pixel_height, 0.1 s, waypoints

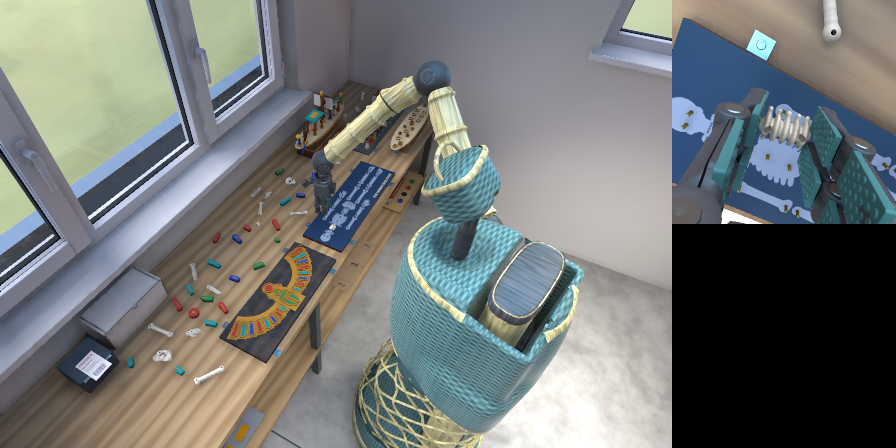R -39 1269 1276, -1 100 0, 28 0 96, 36. Base. Camera 1348, 1 73 68, 100 -1 0

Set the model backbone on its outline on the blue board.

R336201079500513499495 B500500500
